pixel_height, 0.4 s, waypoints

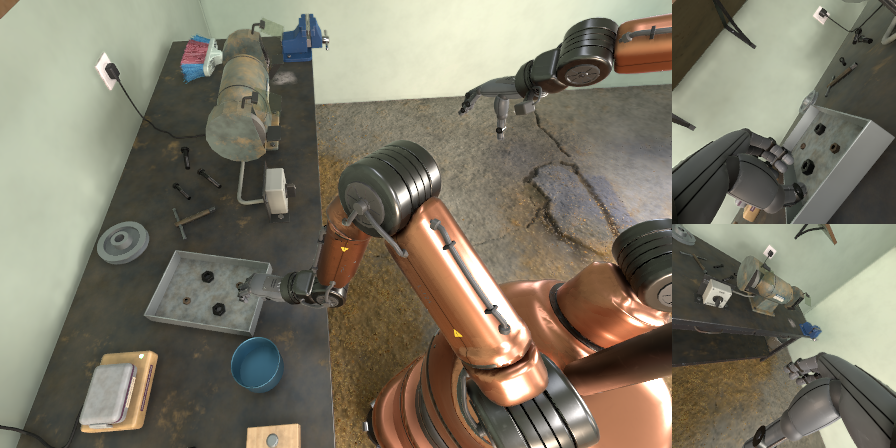R 295 463 568, 0 100 0, -58 0 82, 81, tips 13 -10 103, 18 89 104, 3 90 105, -11 90 102. L -191 728 305, -43 90 1, 89 43 -18, 24, tips 12 -21 104, 18 -58 105, 3 -58 105, -10 -58 102. Camera 814, -1 82 57, 100 1 0

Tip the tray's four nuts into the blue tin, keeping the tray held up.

R481122352 L257295077500500500501t500501500i500500500m500499500r500499500
